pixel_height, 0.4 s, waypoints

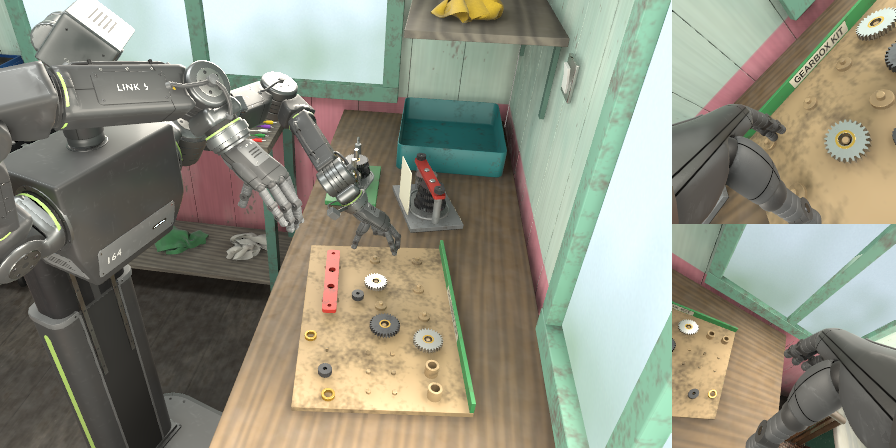R -100 466 700, 0 100 0, 89 0 -46, 81, tips 13 -10 103, 18 89 104, 3 90 105, -11 90 102, -24 88 86. L 95 799 1040, 0 100 0, -99 0 17, 81, tips 12 9 103, 20 -88 105, 6 -87 105, -8 -33 56, -17 -33 50. Base. Camera 883, 0 57 82, 100 0 0

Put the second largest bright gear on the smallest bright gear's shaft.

L376267069500500500499t500500500i500500500m500500500r500500500l499500499 B500500500
